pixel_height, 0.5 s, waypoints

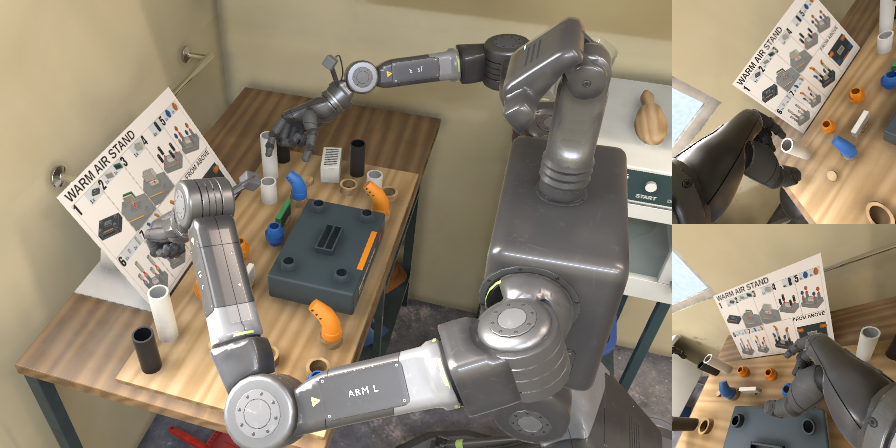R -97 786 1133, -28 57 -77, -87 19 46, 51, tips 15 2 124, 15 92 125, 6 44 74, -10 40 66, -21 39 60. L -250 785 810, 0 100 0, 73 0 -68, 36, tips 15 -12 125, 16 -82 126, 6 -43 73, -10 -40 65, -21 -39 58. Base. Camera 1009, 0 65 76, 100 0 0

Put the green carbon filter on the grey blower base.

R274138240421557512501t500499500i500501500m500500500r500500500l501500500 L207257185500543500517t500512499i500489499m500500502r500500501l500500501 B500500500
